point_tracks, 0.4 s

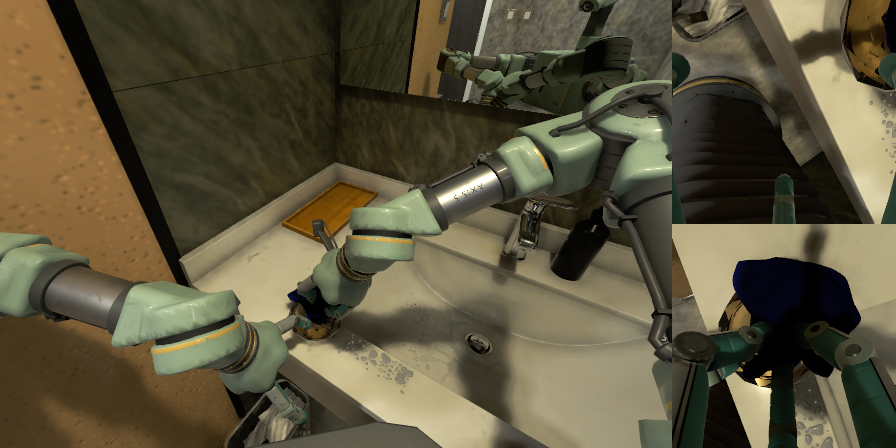R -24 138 546, -34 53 78, 94 16 30, 7, tips 0 -15 145, 9 5 148, -8 3 145. L -92 235 484, 20 56 81, 48 -77 42, 141, tips 0 79 146, 68 -39 147, -68 -39 146. Base. Head -10 36. Camera 503, 0 -81 -59
0: (345.9, 271.8, 0.452)
1: (315.1, 297.0, 0.541)
2: (329.1, 298.3, 0.550)
3: (0.000, -0.015, 0.145)
4: (0.009, 0.005, 0.148)
5: (-0.008, 0.003, 0.145)
10: (247.1, 351.6, 0.387)
11: (304.7, 322.2, 0.517)
12: (249.5, 418.4, 0.450)
13: (0.000, 0.079, 0.146)
14: (0.068, -0.039, 0.147)
15: (-0.068, -0.039, 0.146)
base: (0.000, 0.000, 0.000)
head: (-0.174, 0.628)

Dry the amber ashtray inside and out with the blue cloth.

0: (342.9, 237.6, 0.432)
1: (305.3, 271.0, 0.516)
2: (329.2, 272.7, 0.531)
3: (0.000, 0.006, 0.133)
4: (-0.022, -0.012, 0.123)
5: (0.019, -0.011, 0.124)
10: (247.6, 352.7, 0.388)
11: (302.2, 328.9, 0.515)
12: (251.6, 415.1, 0.453)
13: (0.000, 0.069, 0.149)
14: (0.068, -0.040, 0.147)
15: (-0.068, -0.039, 0.147)
